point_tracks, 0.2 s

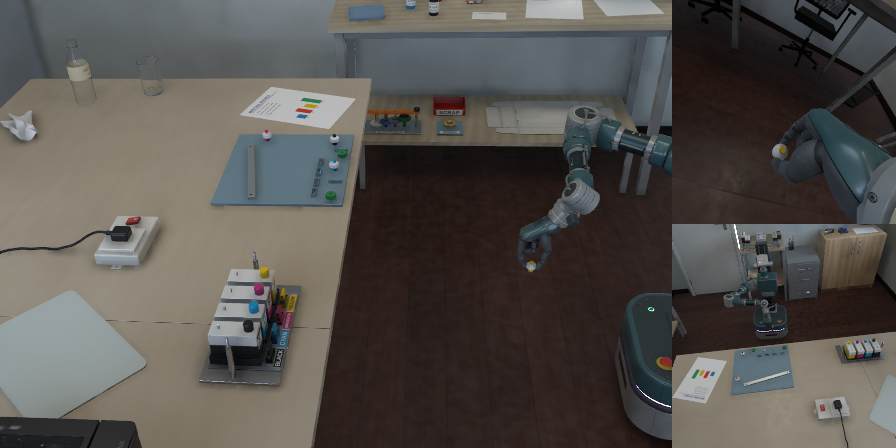R 521 107 2012, 0 92 38, -97 -9 23, 10, tips 16 29 124, 15 63 125, 7 45 63, -10 43 56, -22 42 51. Base. Camera 1768, -5 -82 -57
0: (534.6, 221.6, 1.966)
1: (536.0, 263.7, 2.009)
2: (524.3, 262.5, 2.016)
3: (0.016, 0.029, 0.124)
4: (0.015, 0.063, 0.125)
5: (0.007, 0.045, 0.063)
6: (-0.010, 0.043, 0.056)
7: (-0.022, 0.042, 0.051)
base: (0.000, 0.000, 0.000)

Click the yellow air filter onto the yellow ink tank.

0: (534.5, 225.3, 1.946)
1: (533.6, 268.4, 1.985)
2: (525.8, 267.4, 1.990)
3: (0.017, 0.043, 0.120)
4: (0.017, 0.050, 0.121)
6: (-0.011, 0.044, 0.056)
